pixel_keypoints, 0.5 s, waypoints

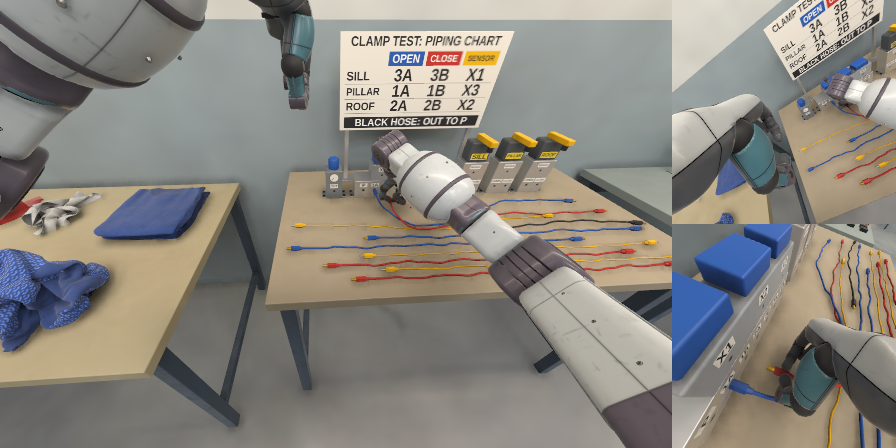R 203 -83 879, -29 57 77, 96 18 22, 1, tips 24 41 133, 27 69 136, 9 56 80. L -58 -196 390, 0 77 64, 7 64 -76, 13, tips 24 -34 133, 26 -81 135, 8 -55 93. Base. Head -4 40. Camera 530, 0 -77 -64

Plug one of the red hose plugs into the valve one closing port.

R567424524550457525552458522t500504498i501496498m500500500 L456178501464326506465321496t500501500i500501500m500500500 B500500500
